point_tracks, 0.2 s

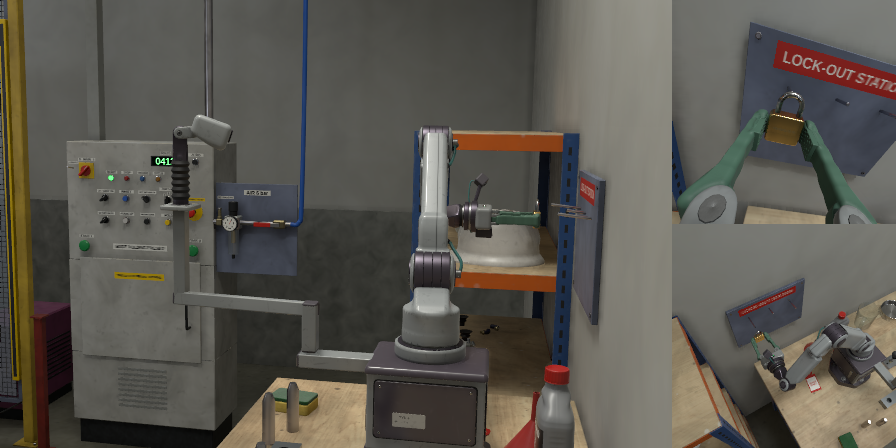R 431 -11 1732, 98 5 -19, -20 14 -97, 39. Camera 1516, 1 -99 -13
0: (475.8, 215.5, 1.755)
1: (530.6, 216.4, 1.761)
2: (531.9, 219.8, 1.704)

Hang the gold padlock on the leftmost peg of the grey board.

0: (482.3, 211.1, 1.751)
1: (537.3, 211.9, 1.753)
2: (538.6, 214.7, 1.704)
